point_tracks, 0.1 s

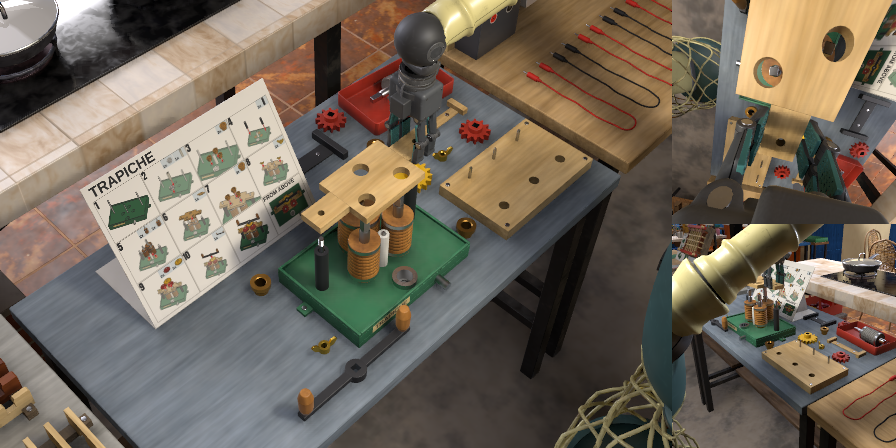R 137 -149 1691, -1 66 75, -70 -54 47, 48. Base. Camera 1407, 0 -66 -75
0: (414.8, 90.4, 1.601)
1: (424.0, 150.4, 1.676)
2: (396.4, 132.0, 1.707)
base: (0.000, 0.000, 0.000)

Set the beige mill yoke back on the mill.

0: (415.0, 93.2, 1.608)
1: (421.7, 151.7, 1.684)
2: (398.2, 136.0, 1.711)
